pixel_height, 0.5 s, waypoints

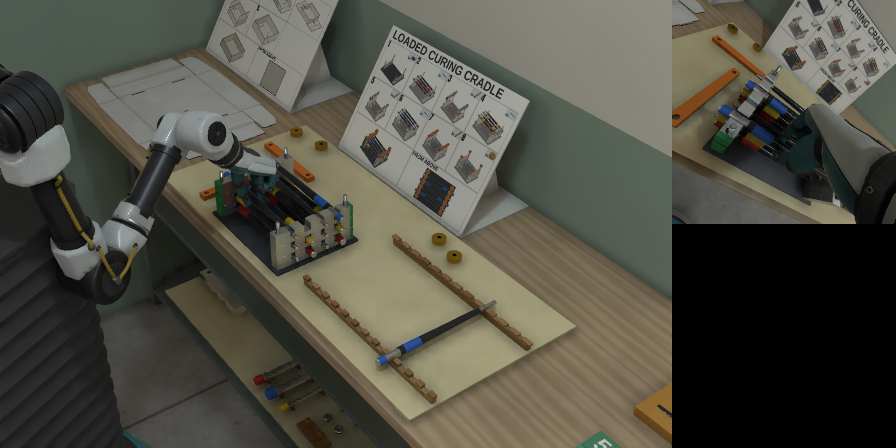R -165 1050 1518, 0 100 0, 80 0 60, 3, tips 16 33 124, 17 57 125, 7 45 63, -10 43 56, -22 42 51. Base. Camera 1138, 0 59 81, 100 0 0

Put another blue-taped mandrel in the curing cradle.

R253197088500500500506t500496500i500504500m500500501r500500501l501499501 B500500500
